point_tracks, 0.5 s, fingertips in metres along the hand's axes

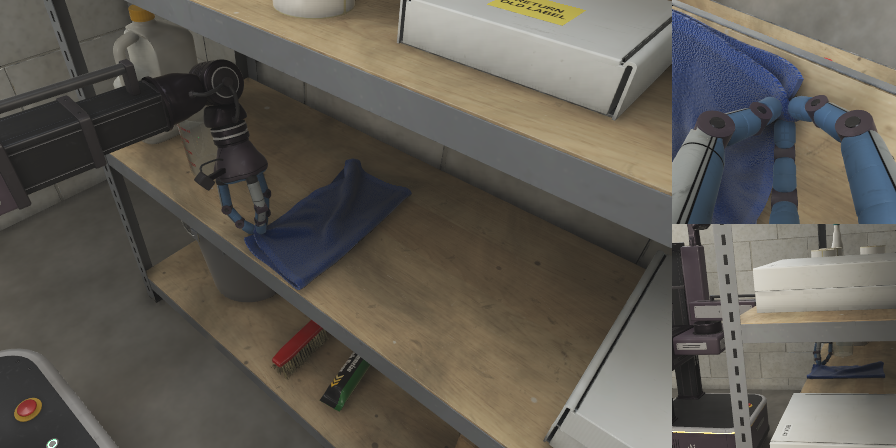R -139 -1 920, 21 90 37, -52 -22 82, 7, tips 0 -11 148, 11 6 148, -10 7 148. Camera 1176, 1 -74 -67
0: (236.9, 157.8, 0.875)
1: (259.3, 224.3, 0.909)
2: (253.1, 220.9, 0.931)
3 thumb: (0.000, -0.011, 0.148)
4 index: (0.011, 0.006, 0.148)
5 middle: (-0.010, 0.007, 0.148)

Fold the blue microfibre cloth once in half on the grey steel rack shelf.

0: (234.1, 156.3, 0.873)
1: (260.8, 221.4, 0.906)
2: (256.5, 219.5, 0.923)
3 thumb: (0.000, 0.004, 0.142)
4 index: (-0.005, -0.002, 0.140)
5 middle: (0.005, -0.003, 0.140)
